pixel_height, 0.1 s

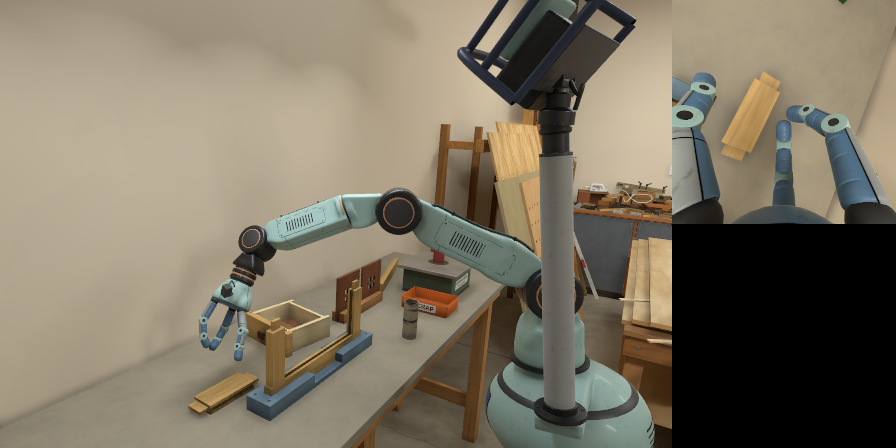R -263 488 939, -33 82 -47, -82 -1 57, 55, tips 0 -83 146, 10 6 147, -10 6 147. Base. Camera 617, 1 21 98, 100 -3 0

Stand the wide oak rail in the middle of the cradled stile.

R211355096499501499499t500500500i500500500m499500501 B500500500
